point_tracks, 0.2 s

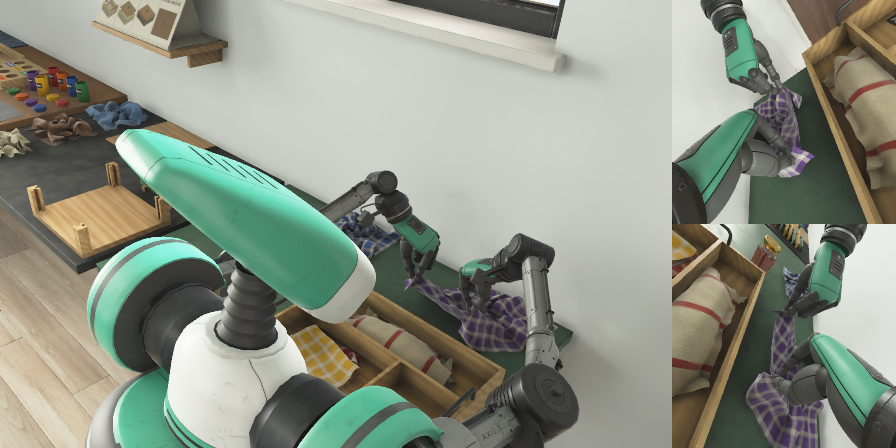R 282 168 1258, 2 83 55, -52 -47 72, 0, tips 16 40 123, 17 54 124, 6 45 63, -10 43 56, -22 41 51. L 176 111 1344, 0 82 57, -86 -30 42, 0, tips 15 -38 126, 16 -52 126, 6 -45 63, -10 -43 56, -22 -42 51. Base. Camera 888, 5 -85 -52
0: (478.3, 258.2, 1.192)
1: (475.1, 307.6, 1.251)
2: (468.5, 302.2, 1.265)
3: (0.016, 0.040, 0.123)
4: (0.017, 0.054, 0.124)
5: (0.006, 0.045, 0.063)
6: (-0.010, 0.043, 0.056)
7: (-0.022, 0.041, 0.051)
10: (419.6, 229.0, 1.276)
11: (410.9, 272.0, 1.348)
12: (419.2, 275.0, 1.340)
13: (0.015, -0.038, 0.126)
14: (0.016, -0.052, 0.126)
15: (0.006, -0.045, 0.063)
16: (-0.010, -0.043, 0.056)
17: (-0.022, -0.042, 0.051)
base: (0.000, 0.000, 0.000)

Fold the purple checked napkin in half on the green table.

0: (473.5, 260.7, 1.204)
1: (470.8, 309.7, 1.263)
2: (464.3, 304.3, 1.277)
3: (0.017, 0.052, 0.119)
4: (0.019, 0.043, 0.119)
5: (0.006, 0.044, 0.064)
10: (416.5, 231.5, 1.288)
11: (407.6, 274.1, 1.361)
12: (416.0, 277.2, 1.352)
13: (0.017, -0.059, 0.118)
14: (0.020, -0.034, 0.118)
16: (-0.011, -0.043, 0.056)
17: (-0.021, -0.041, 0.052)
